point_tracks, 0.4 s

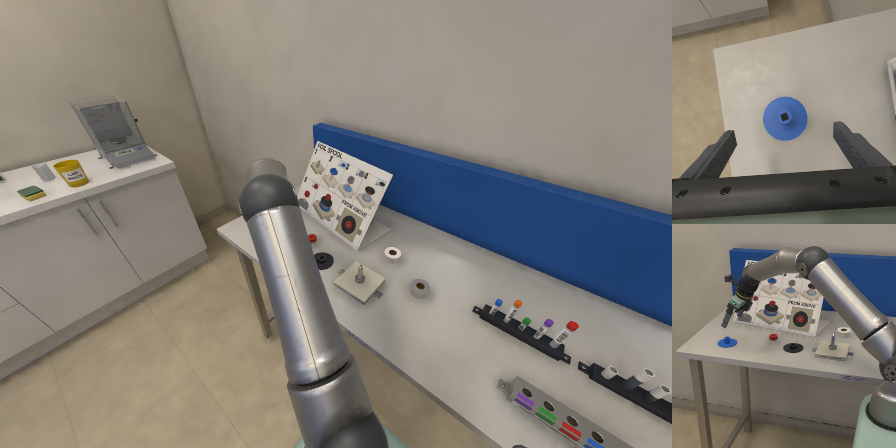R -258 -43 959, -32 49 81, 74 -41 54, 110. Base. Camera 668, 0 -79 -61
0: (268.7, 192.3, 0.861)
1: (249.0, 218.3, 0.924)
2: (280.1, 204.8, 0.994)
base: (0.000, 0.000, 0.000)

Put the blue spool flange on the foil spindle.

0: (268.2, 197.1, 0.882)
1: (253.0, 220.5, 0.954)
2: (275.9, 210.3, 1.006)
